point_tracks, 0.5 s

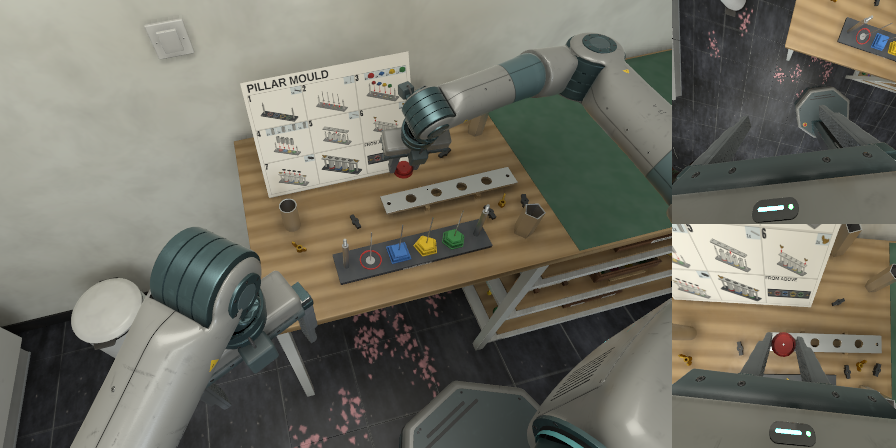R 156 -136 965, 0 20 98, 99 -14 3, 44. L -93 188 562, 5 56 83, 79 -53 31, 128. Base. Camera 897, -5 -55 -83
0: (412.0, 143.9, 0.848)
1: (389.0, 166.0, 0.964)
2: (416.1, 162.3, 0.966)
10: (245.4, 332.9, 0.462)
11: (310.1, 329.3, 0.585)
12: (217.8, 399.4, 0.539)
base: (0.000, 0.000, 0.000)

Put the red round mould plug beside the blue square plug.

0: (383.8, 196.2, 0.769)
1: (362.9, 214.5, 0.884)
2: (387.3, 209.1, 0.888)
10: (245.2, 333.6, 0.463)
11: (309.9, 329.7, 0.585)
12: (217.7, 400.0, 0.539)
